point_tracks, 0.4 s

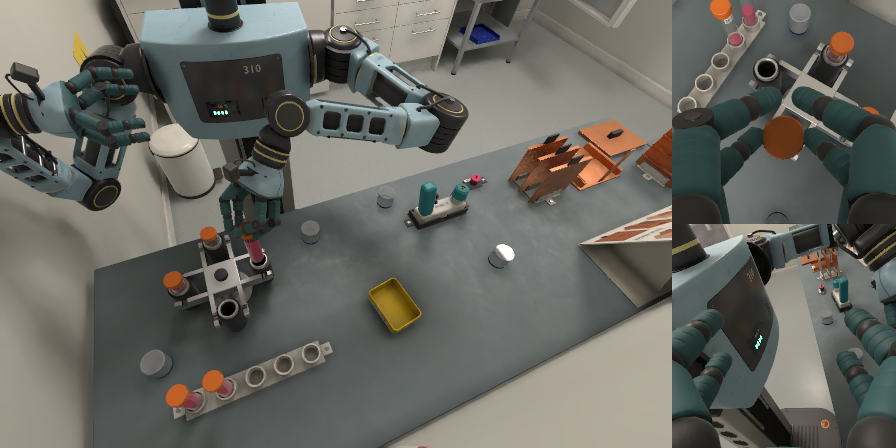R -349 -203 552, 89 -23 39, 34 90 -26, 85, tips 19 -51 131, 19 51 131, -19 51 131, -19 -51 131. L -173 8 591, -42 85 31, -80 -51 31, 6, tips 19 13 128, 19 -9 127, -19 -23 131, -19 23 131. Base. Camera 1541, 4 -57 -82
0: (45.3, 111.4, 0.506)
1: (126.6, 80.7, 0.566)
2: (137.6, 130.2, 0.539)
3: (0.019, -0.051, 0.131)
4: (0.019, 0.051, 0.131)
5: (-0.019, 0.051, 0.131)
6: (-0.019, -0.051, 0.131)
10: (263.8, 168.2, 0.554)
11: (236.0, 223.8, 0.595)
12: (246.0, 231.0, 0.587)
13: (0.019, 0.013, 0.128)
14: (0.019, -0.009, 0.127)
15: (-0.019, -0.023, 0.131)
16: (-0.019, 0.023, 0.131)
base: (0.000, 0.000, 0.000)

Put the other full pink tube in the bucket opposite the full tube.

0: (45.2, 111.2, 0.506)
1: (126.6, 80.7, 0.566)
2: (137.6, 130.1, 0.539)
4: (0.019, 0.050, 0.131)
5: (-0.019, 0.050, 0.131)
6: (-0.019, -0.050, 0.131)
10: (267.1, 183.9, 0.589)
11: (240.7, 235.4, 0.630)
12: (250.1, 242.3, 0.622)
14: (0.019, -0.009, 0.126)
15: (-0.019, -0.008, 0.126)
16: (-0.019, 0.008, 0.126)
